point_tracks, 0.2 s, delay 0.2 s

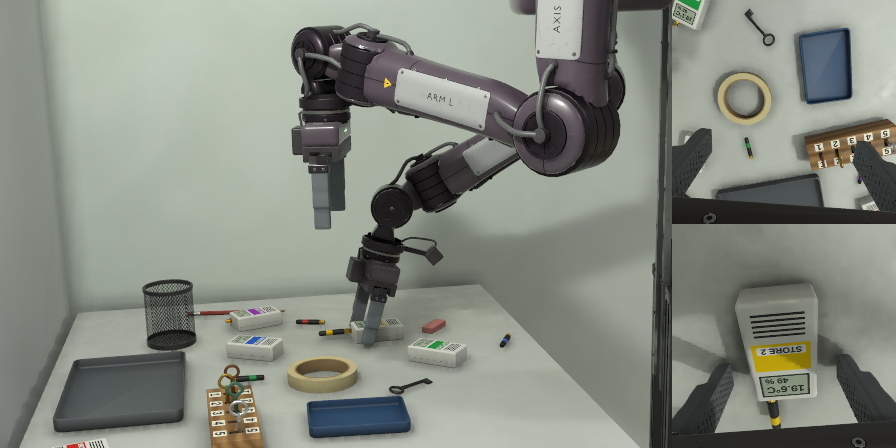R 43 171 1661, -22 96 15, 19 19 -96, 80. L -7 -18 1357, 4 98 21, -16 21 -96, 110. Base. Camera 535, -4 -98 -21
0: (378.4, 257.6, 1.643)
1: (355.2, 319.4, 1.709)
2: (368.4, 337.3, 1.613)
10: (325.6, 119.6, 1.332)
11: (321.1, 219.7, 1.295)
12: (337.1, 200.2, 1.420)
base: (0.000, 0.000, 0.000)

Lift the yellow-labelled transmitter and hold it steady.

0: (378.6, 257.5, 1.643)
1: (358.5, 323.5, 1.686)
2: (365.2, 332.7, 1.636)
10: (325.7, 119.5, 1.332)
11: (321.2, 219.6, 1.295)
12: (337.2, 200.1, 1.420)
